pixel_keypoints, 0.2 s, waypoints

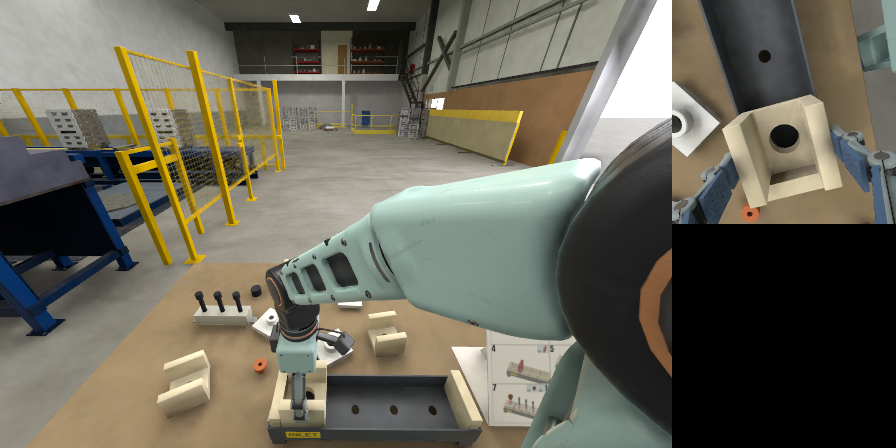R -64 336 469, 0 89 46, -1 46 -89, 95. Base. Camera 651, 0 -89 -46

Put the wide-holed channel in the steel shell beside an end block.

R465685504472701493466783517 B500500500
